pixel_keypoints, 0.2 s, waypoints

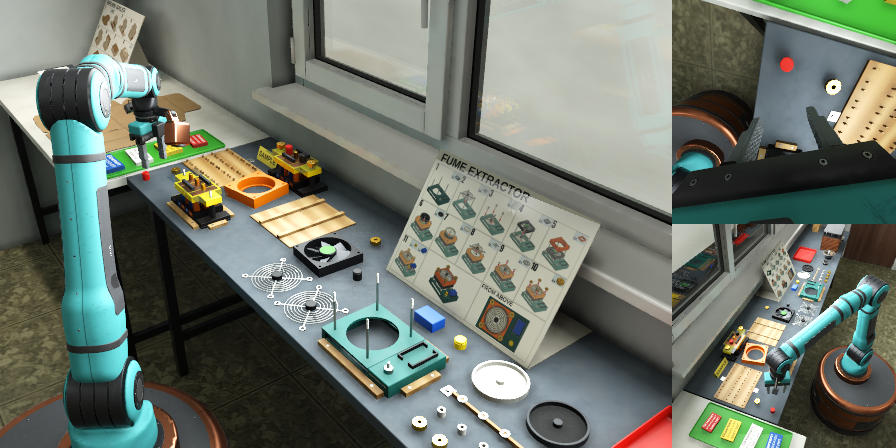R -511 -182 1977, 2 87 49, 47 -44 76, 61. Base. Camera 894, -2 -87 -49

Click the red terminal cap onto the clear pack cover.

R304348525301414524319398524 B500500500
